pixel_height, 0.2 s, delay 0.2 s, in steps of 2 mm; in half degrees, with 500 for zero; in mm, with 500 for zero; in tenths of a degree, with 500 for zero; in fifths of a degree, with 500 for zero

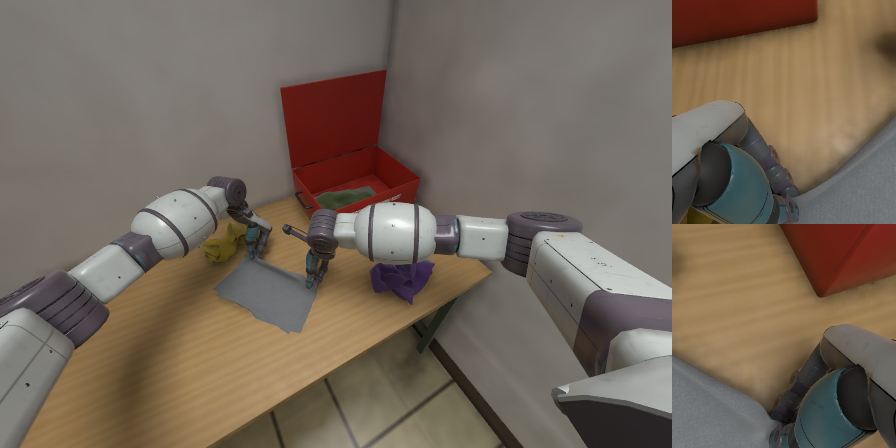R -78 711 457, -29 87 -40, 29 48 82, 0, tips 20 44 154, 31 61 155, 5 60 154. L -282 710 564, -20 86 -47, -53 -50 -69, 0, tips 22 -47 154, 29 -64 155, 7 -60 154. Base. Head -12 45. Camera 1546, 0 71 71, 100 0 0

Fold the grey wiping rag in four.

R311279418t501508498i499504500m501505500 L254252418t500494498i501500499m499496499 B500500500
